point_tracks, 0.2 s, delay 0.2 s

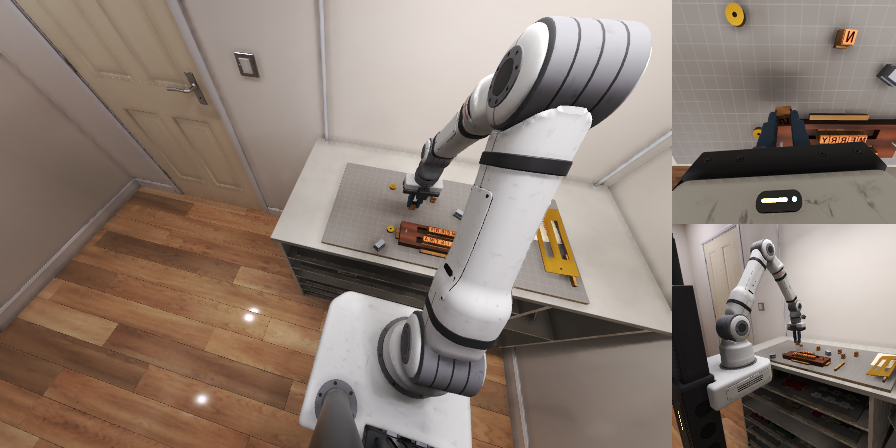R 273 -71 789, 0 53 85, 99 13 -9, 18. Base. Camera 1574, 0 -54 -84
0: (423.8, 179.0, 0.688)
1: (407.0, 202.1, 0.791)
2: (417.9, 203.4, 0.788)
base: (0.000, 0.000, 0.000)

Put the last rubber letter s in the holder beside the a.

0: (429.6, 193.3, 0.658)
1: (414.9, 214.2, 0.763)
2: (419.0, 218.4, 0.754)
